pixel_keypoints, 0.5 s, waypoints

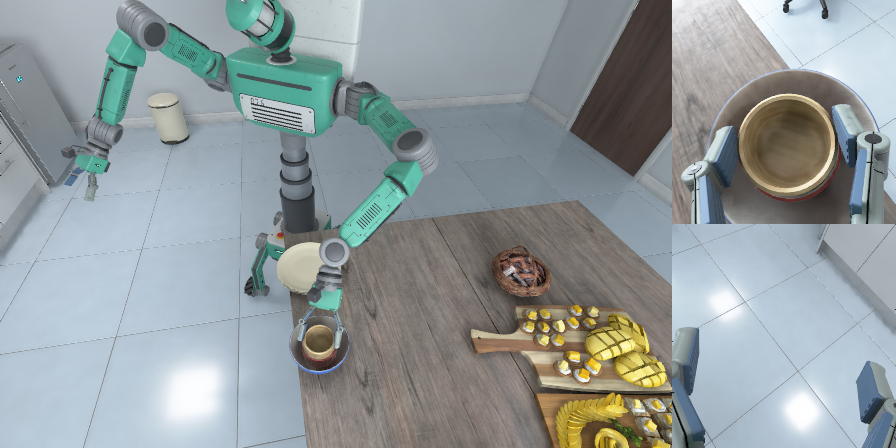R -816 -99 1074, -44 90 3, -81 -41 41, 114. L -41 282 826, -16 98 -6, -98 -15 14, 75. Base. Camera 860, 2 -72 -69

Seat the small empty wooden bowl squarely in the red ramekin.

R258401499253464500232440500 L488596498466667493499673502 B500500500
